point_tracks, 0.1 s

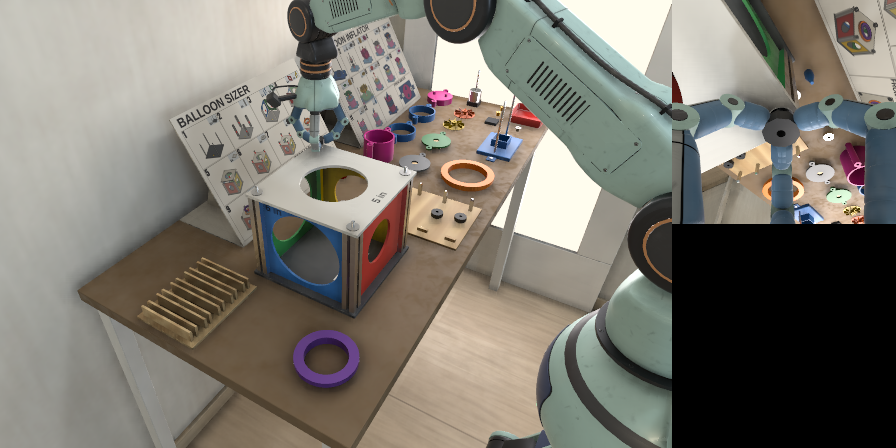R -37 -165 1033, 0 79 61, 7 -61 79, 22, tips 0 -21 131, 16 8 131, -16 7 131. Base. Camera 690, 0 -80 -60
0: (315.5, 88.1, 0.960)
1: (316.0, 148.4, 1.017)
2: (317.9, 138.7, 1.050)
3: (0.000, -0.021, 0.131)
4: (0.016, 0.008, 0.131)
5: (-0.016, 0.007, 0.131)
base: (0.000, 0.000, 0.000)

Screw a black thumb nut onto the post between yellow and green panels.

0: (315.3, 88.6, 0.961)
1: (313.4, 146.5, 1.025)
2: (320.6, 141.3, 1.043)
3: (0.000, -0.015, 0.129)
4: (0.011, 0.004, 0.128)
5: (-0.011, 0.002, 0.128)
